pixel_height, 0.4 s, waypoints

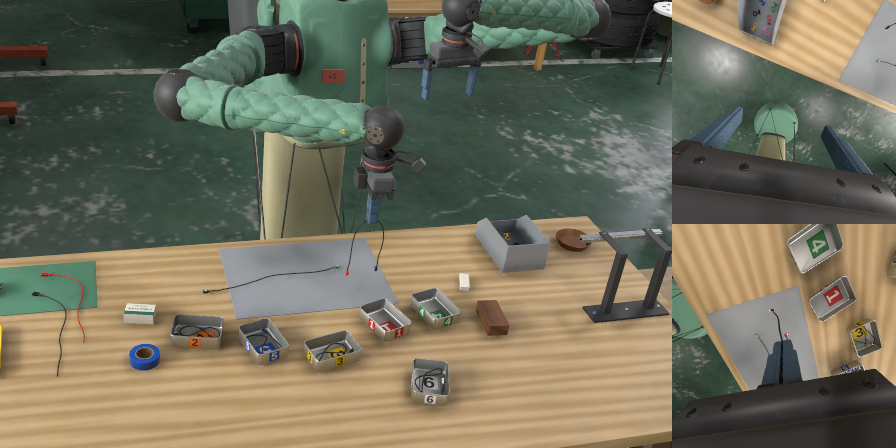R 148 930 1567, 0 100 0, 20 0 -98, 1. L 329 779 1921, 0 100 0, -92 0 -39, 110. Camera 1123, 4 52 85, 100 -8 0

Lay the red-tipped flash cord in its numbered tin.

R385233199500418500501 L447091343500500500500
